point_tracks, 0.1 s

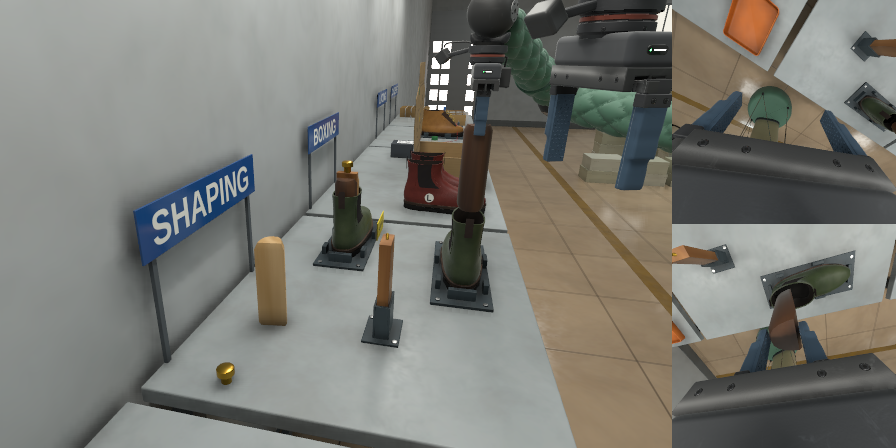R 286 -193 884, 0 93 36, 24 -35 91, 41. L 260 -64 456, 0 94 35, -11 -35 93, 110. Camera 502, 0 -94 -35
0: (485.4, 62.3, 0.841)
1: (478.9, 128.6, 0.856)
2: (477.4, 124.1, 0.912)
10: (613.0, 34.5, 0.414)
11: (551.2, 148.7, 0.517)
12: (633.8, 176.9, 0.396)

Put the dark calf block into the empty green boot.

0: (485.3, 68.3, 0.844)
1: (478.9, 133.7, 0.865)
2: (477.4, 129.9, 0.909)
10: (612.7, 34.6, 0.414)
11: (551.0, 148.7, 0.517)
12: (633.5, 177.0, 0.396)
